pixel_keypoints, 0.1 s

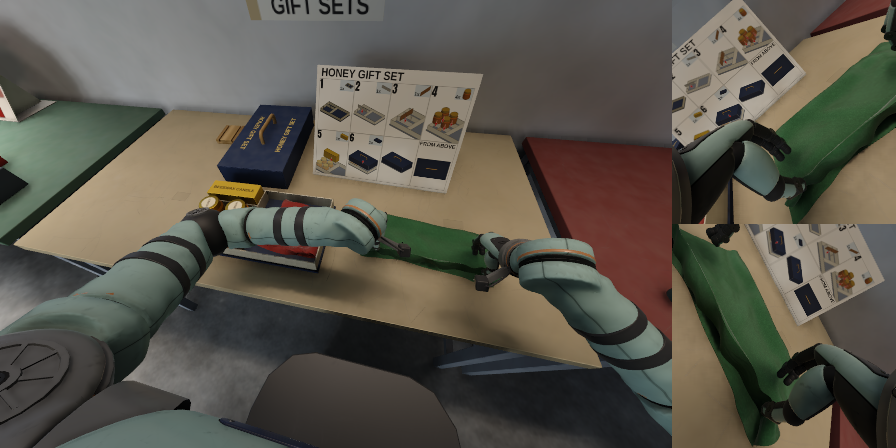R 327 83 503, 21 57 79, 5 -81 58, 35, tips 13 15 104, 18 63 105, 3 62 105. L 105 35 549, 17 60 78, -29 79 -54, 34, tips 12 -16 104, 18 -63 105, 3 -63 105. Base. Camera 511, -4 -58 -81

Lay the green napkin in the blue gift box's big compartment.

R670501458652563469645534463t500501500i500500500m500500500 L541461462541530464545498474t500500500i500499500m500499499
